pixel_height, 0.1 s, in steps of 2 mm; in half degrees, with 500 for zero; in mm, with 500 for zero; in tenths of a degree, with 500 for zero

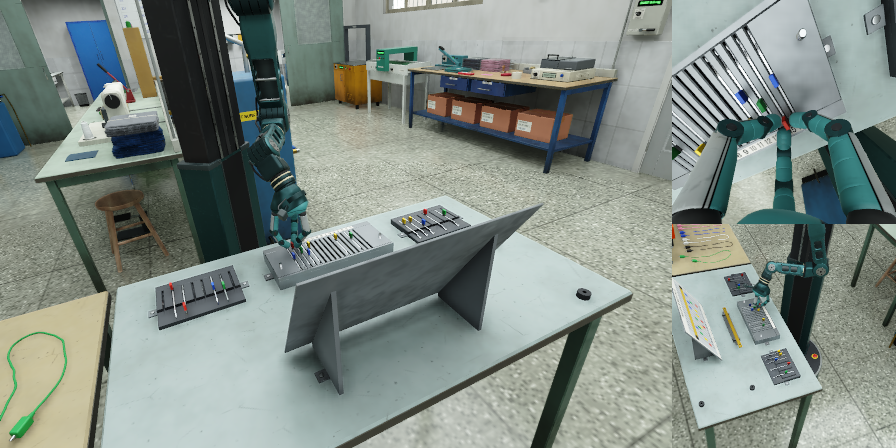R -145 500 833, -4 100 -4, -84 -1 55, 13, tips 0 -14 152, 14 8 152, -12 7 152. Base. Camera 1375, -3 48 88, 100 6 0

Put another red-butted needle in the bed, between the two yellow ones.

R292240438500500500501t500499501i499500500m499501500 B500500500
